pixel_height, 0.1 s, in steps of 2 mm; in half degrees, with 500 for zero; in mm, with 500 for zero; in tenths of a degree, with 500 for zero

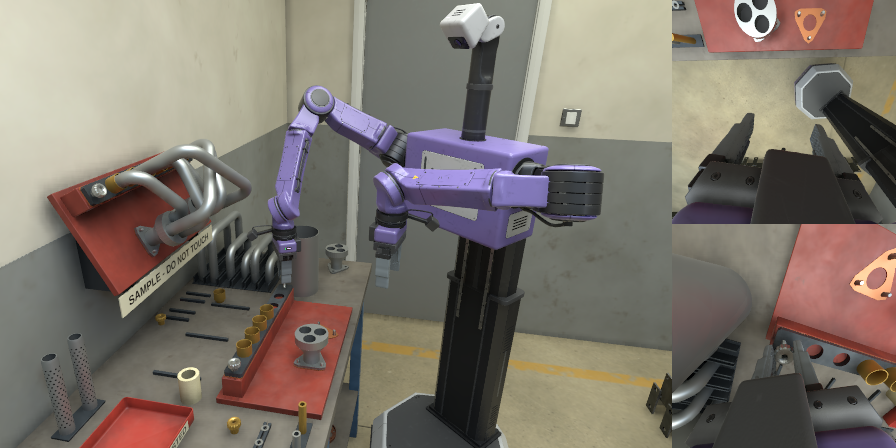R -136 613 1154, -1 100 -1, 33 0 -94, 27. L 129 472 912, 0 100 0, 38 0 92, 81. Base. Camera 1523, 1 36 93, 100 -2 0

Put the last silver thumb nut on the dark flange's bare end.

R284277452500500500490
